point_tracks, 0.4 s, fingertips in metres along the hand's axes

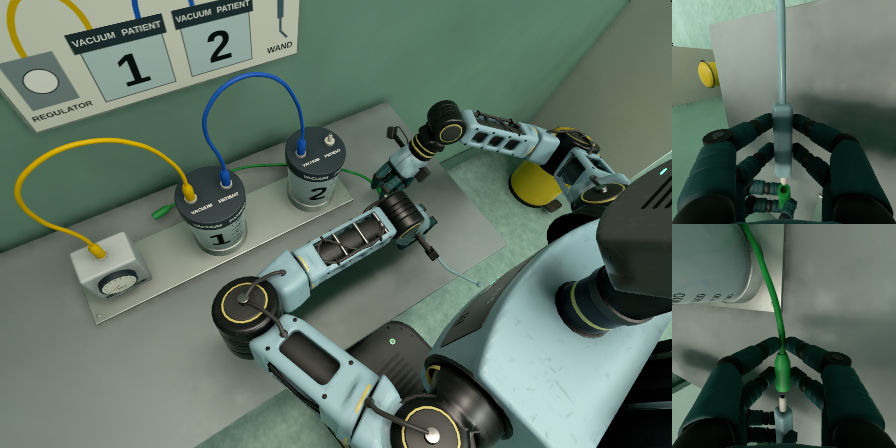R 112 -83 918, -50 56 66, 67 -23 70, 2, tips 18 -10 132, 19 8 132, -19 11 129, -19 -14 131. L 178 12 881, 30 12 95, -76 63 16, 12, tips 18 13 130, 19 -15 130, -19 -15 130, -19 14 130. Base. Camera 831, 13 -46 -88
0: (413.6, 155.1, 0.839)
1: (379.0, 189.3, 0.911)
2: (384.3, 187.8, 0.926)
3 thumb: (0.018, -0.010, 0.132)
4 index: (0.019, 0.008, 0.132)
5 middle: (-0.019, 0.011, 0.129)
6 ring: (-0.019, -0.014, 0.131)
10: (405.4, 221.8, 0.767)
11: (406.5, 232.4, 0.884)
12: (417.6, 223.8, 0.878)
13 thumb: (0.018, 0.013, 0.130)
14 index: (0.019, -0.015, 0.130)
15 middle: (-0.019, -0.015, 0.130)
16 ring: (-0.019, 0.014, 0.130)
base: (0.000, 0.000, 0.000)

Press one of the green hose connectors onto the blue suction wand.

0: (419.5, 160.0, 0.833)
1: (383.0, 192.0, 0.906)
2: (387.8, 190.6, 0.920)
3 thumb: (0.019, 0.033, 0.092)
4 index: (0.019, -0.043, 0.066)
5 middle: (-0.019, -0.038, 0.073)
6 ring: (-0.019, 0.038, 0.073)
10: (405.4, 221.7, 0.767)
11: (408.5, 230.8, 0.883)
12: (415.4, 225.4, 0.879)
13 thumb: (0.018, -0.023, 0.106)
14 index: (0.019, 0.035, 0.072)
15 middle: (-0.019, 0.035, 0.069)
16 ring: (-0.019, -0.037, 0.075)
